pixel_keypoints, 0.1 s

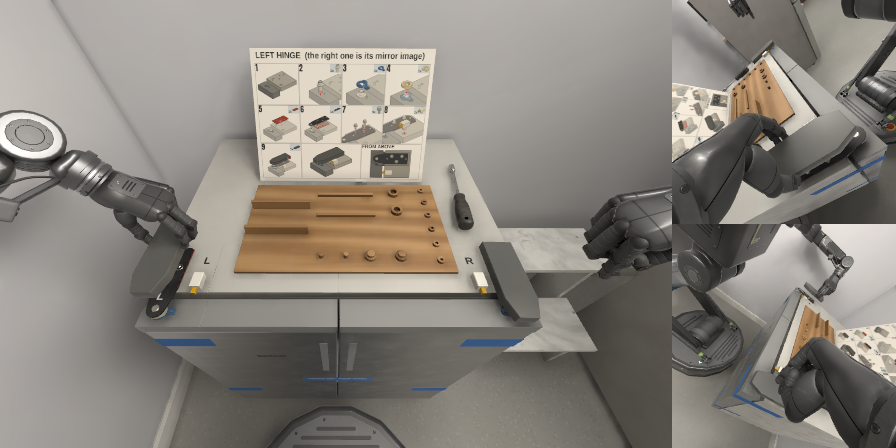R 363 63 363, 0 66 75, -100 -3 2, 0, tips 21 44 80, 17 48 124, 6 43 75, -10 40 66, -22 39 59. L -314 29 508, 0 65 76, -100 -1 1, 52, tips 15 -12 124, 23 -79 125, 6 -79 125, -10 -42 56, -22 -42 51. Base. Head 0 43. Camera 468, 0 -65 -76

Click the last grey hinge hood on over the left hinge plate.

R855474498t500500500i500501500m500500500r500500500l500500500 L291475490314541491343542492t503463491i498519496m500518495r500500500l501501501
